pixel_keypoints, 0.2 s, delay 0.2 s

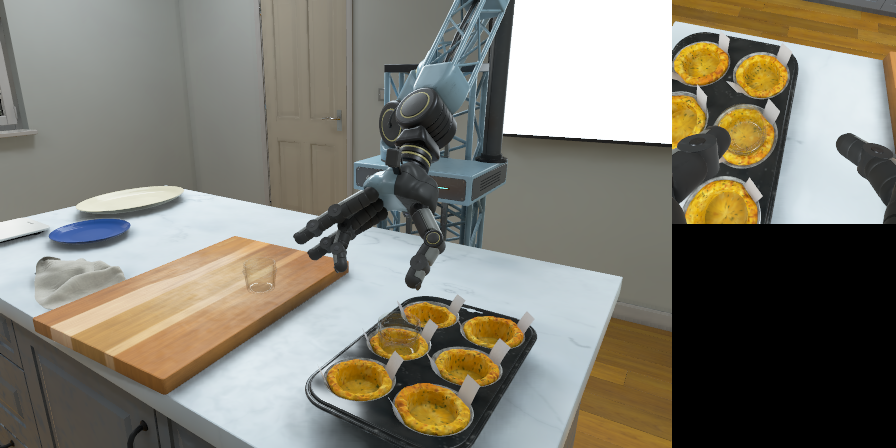R 62 64 734, -33 87 -37, -89 -16 43, 93, tips 0 -59 175, 30 124 158, 0 57 178, -30 124 158. Camera 428, -1 -95 -30

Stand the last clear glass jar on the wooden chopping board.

R590471459608589451531565456t500499500i500500500m500500500r500500500
